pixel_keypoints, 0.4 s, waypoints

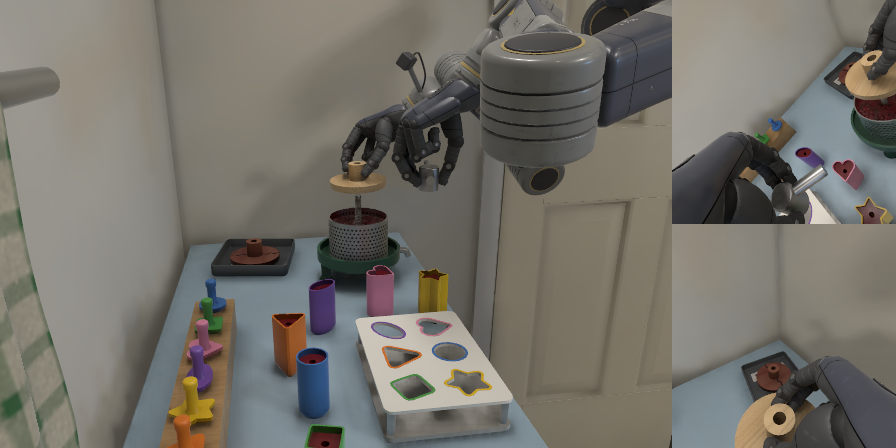R 38 -100 1005, -41 90 -12, -68 -22 69, 25, tips 15 25 124, 24 64 125, 7 65 125, -10 43 56, -22 41 51. L 130 -69 790, 2 95 32, 99 2 -13, 21, tips 16 -26 125, 24 -62 126, 6 -62 126, -10 -43 56, -22 -42 51. Base. Camera 444, -2 -95 -32

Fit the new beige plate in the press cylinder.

R546341504526430509514426499t501513497i498493498m499494498r500499501l500500500 L593297500599427501580426499t501488497i498509497m500504499r500501500l500500500 B500500500
